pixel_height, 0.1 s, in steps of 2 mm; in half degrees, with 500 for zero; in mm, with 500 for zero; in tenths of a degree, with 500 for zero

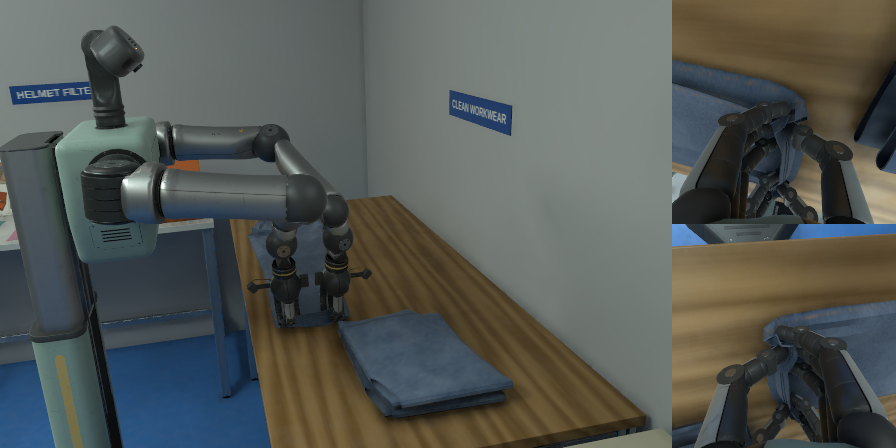R -155 738 1433, 0 98 20, -20 -20 96, 0, tips 0 -4 140, 23 0 142, 0 14 147, -23 5 144. L -40 739 1460, -9 98 18, 20 20 -96, 4, tips 0 6 141, 23 -2 143, 0 -15 146, -23 -5 144. Base. Camera 1558, -1 32 95, 100 5 0

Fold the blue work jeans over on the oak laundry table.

R288319410500500500500t500509496i500498499m500485495r500493497 L333312410500500500496t500487494i500500500m500515495r500505498 B500500500
